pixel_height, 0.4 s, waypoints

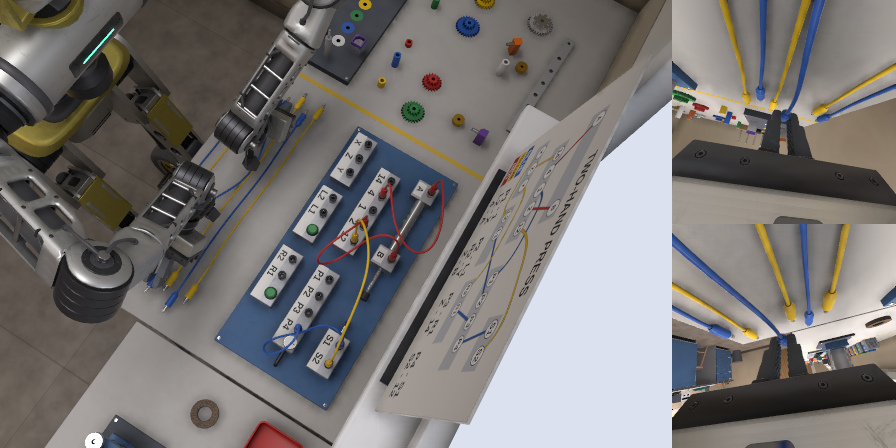R -242 1122 275, -38 69 -62, 84 -3 -55, 11. L -19 1122 638, 37 67 64, -88 3 47, 11. Base. Camera 1163, 8 94 33, 100 -8 0

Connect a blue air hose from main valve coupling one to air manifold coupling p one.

R184271080518525460489 L297113084459473491489 B500500500
